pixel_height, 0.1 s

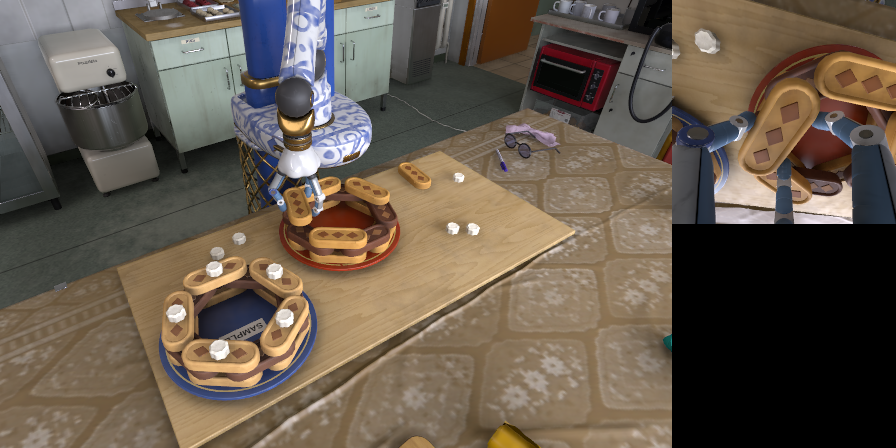R -81 585 818, 0 100 1, 97 0 26, 68, tips 0 -43 147, 36 21 147, -36 21 147. Base. Camera 706, 0 62 78, 100 1 0

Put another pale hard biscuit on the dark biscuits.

R301202120499500500485t500507499i495494499m505494499 B500500500
